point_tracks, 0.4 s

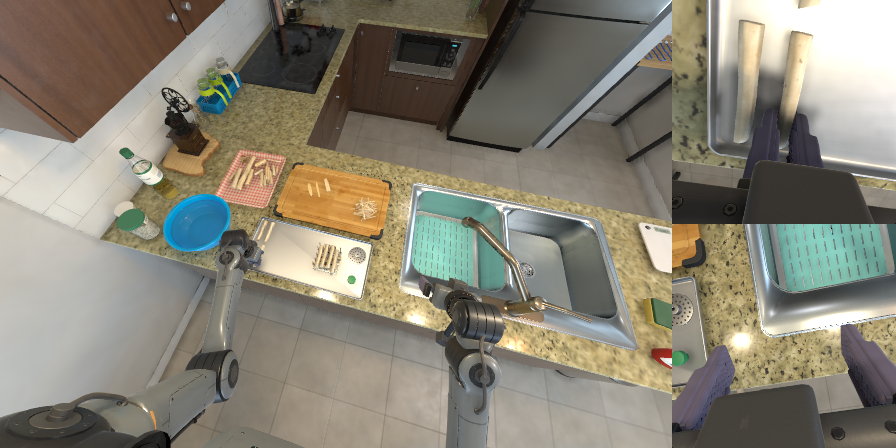R 292 175 643, 13 -4 99, 97 23 -12, 94. L -318 148 918, 0 45 89, 97 22 -12, 13. Base. Head 15 63. Camera 1814, 0 -45 -89
0: (457.1, 302.1, 0.524)
1: (419.4, 280.7, 0.650)
2: (461.2, 291.3, 0.637)
10: (244.2, 249.6, 0.811)
11: (258.7, 261.2, 0.916)
12: (251.0, 259.2, 0.920)
base: (0.000, 0.000, 0.000)
head: (0.261, 1.099)

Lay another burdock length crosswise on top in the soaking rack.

0: (457.1, 302.0, 0.524)
1: (419.4, 280.6, 0.650)
2: (461.3, 291.2, 0.637)
10: (254.1, 242.8, 0.766)
11: (267.5, 256.5, 0.870)
12: (260.6, 253.1, 0.876)
